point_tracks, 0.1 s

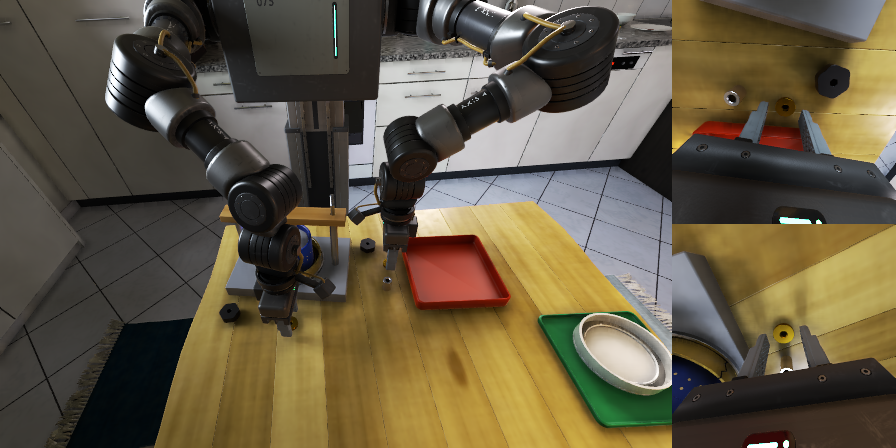R -92 186 594, 3 75 66, -10 66 -74, 44. L 126 75 697, 3 75 66, 10 -66 74, 44. Base. Camera 1324, -3 -75 -66
0: (278.7, 279.6, 0.515)
1: (291.6, 303.6, 0.618)
2: (284.6, 332.6, 0.571)
10: (394.9, 215.7, 0.618)
11: (389.0, 245.5, 0.721)
12: (389.9, 266.0, 0.673)
base: (0.000, 0.000, 0.000)

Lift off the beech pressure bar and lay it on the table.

0: (267.0, 269.1, 0.499)
1: (282.1, 295.6, 0.602)
2: (274.1, 324.7, 0.555)
10: (394.9, 196.9, 0.579)
11: (388.9, 229.2, 0.688)
12: (390.2, 254.4, 0.630)
